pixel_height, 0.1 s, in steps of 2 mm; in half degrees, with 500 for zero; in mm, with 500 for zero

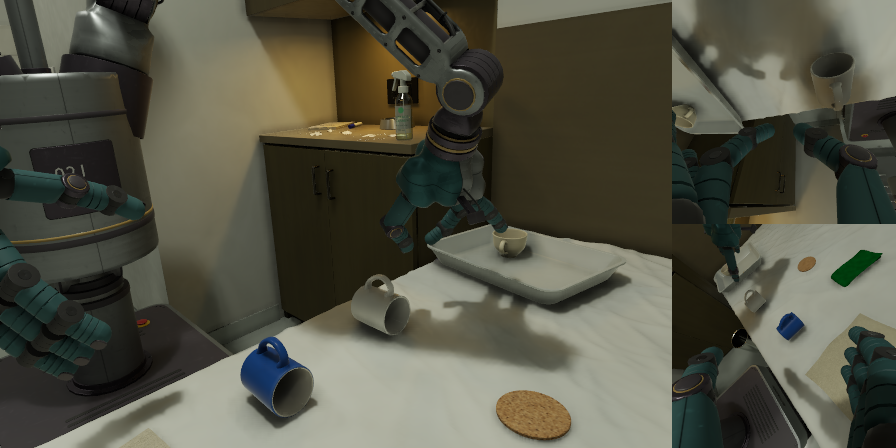R -305 194 530, 66 67 34, 5 41 -91, 202, tips 0 -119 232, 37 116 235, 0 116 235, -37 116 235. L 149 305 876, -13 85 52, -93 7 -35, 30, tips 0 30 232, 37 -164 206, 0 -28 234, -37 -159 212. Camera 952, -2 29 96, 100 7 0

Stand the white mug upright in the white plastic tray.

R101265379500500500500t500500500i500500500m500500500r500500500 L404242326501481503500t500500500i500499500m500500500r500494495
